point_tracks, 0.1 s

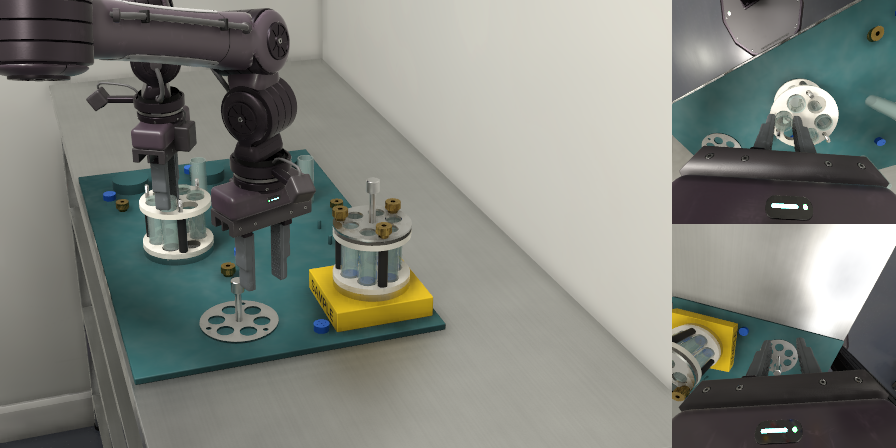R -87 59 1275, -1 90 44, -78 27 -56, 35. L -241 -40 1523, 1 90 44, 21 -43 88, 25. Base. Camera 748, 0 -90 -44
0: (260.2, 180.5, 1.222)
1: (281.2, 265.5, 1.290)
2: (243.4, 279.2, 1.259)
10: (159.7, 116.2, 1.470)
11: (171.6, 189.0, 1.542)
12: (160.8, 201.7, 1.503)
base: (0.000, 0.000, 0.000)

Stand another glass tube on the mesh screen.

0: (260.2, 180.5, 1.222)
1: (281.3, 265.5, 1.290)
2: (243.4, 279.2, 1.259)
10: (159.5, 119.0, 1.472)
11: (170.3, 192.8, 1.540)
12: (161.7, 203.0, 1.509)
